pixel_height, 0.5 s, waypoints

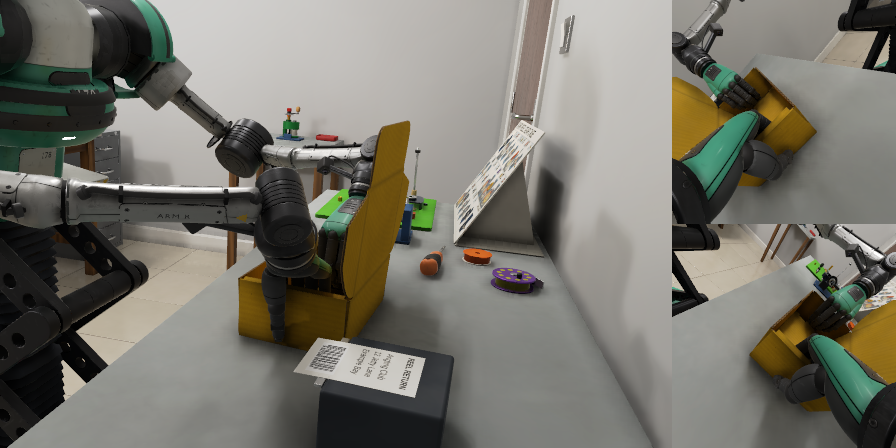R -45 322 662, 1 100 4, 11 -4 99, 2, tips 19 40 122, 21 59 125, 4 56 124, -12 53 120, -27 56 109. L 21 320 867, -1 100 -4, 50 4 86, 2, tips 18 -43 121, 18 -61 125, 4 -59 124, -12 -56 121, -28 -58 109. Base. Camera 344, 2 26 97, 100 -8 0

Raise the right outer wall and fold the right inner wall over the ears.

R283329021500500500498t497529485i499481491m501492496r500498499l500500500 L333281013508501496498t502475487i501521492m500508497r500502499l500500500 B500500500
